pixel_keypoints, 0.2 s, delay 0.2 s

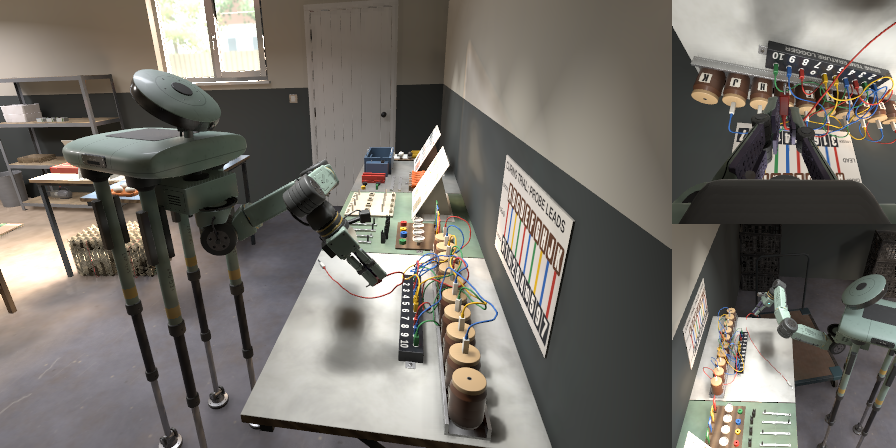R 89 114 911, 64 70 32, -6 -37 93, 10. Base. Camera 1501, -3 -93 -38

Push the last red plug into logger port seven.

R518529566560569550559563539 B500500500
